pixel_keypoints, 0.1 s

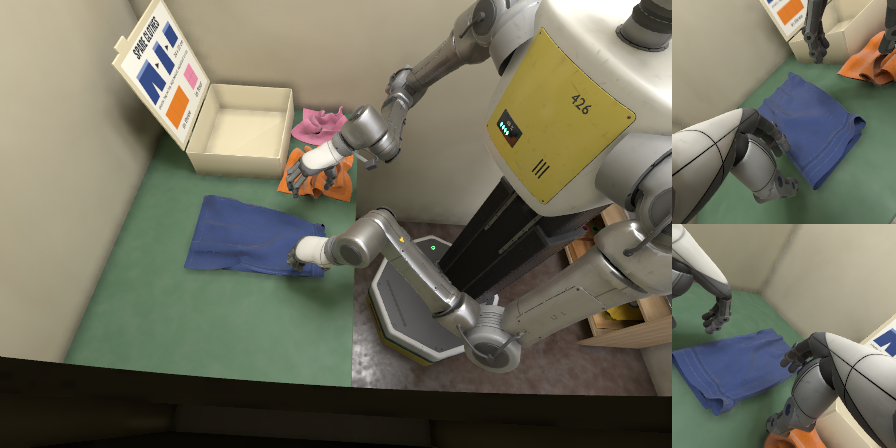R -66 -95 899, -20 53 82, -93 15 -32, 75, tips 11 5 134, 25 97 135, 6 96 135, -11 97 131. L -56 99 843, -3 51 86, 95 28 -13, 41, tips 14 -22 134, 25 -79 135, 6 -79 136, -11 -79 131. Base. Camera 1654, 3 -50 -87

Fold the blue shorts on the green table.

R482402500490444499460450502t500500500i500500500m500500500r500500500 L474527522488563519463552520t500500500i500500501m500500500r500500500 B500500500
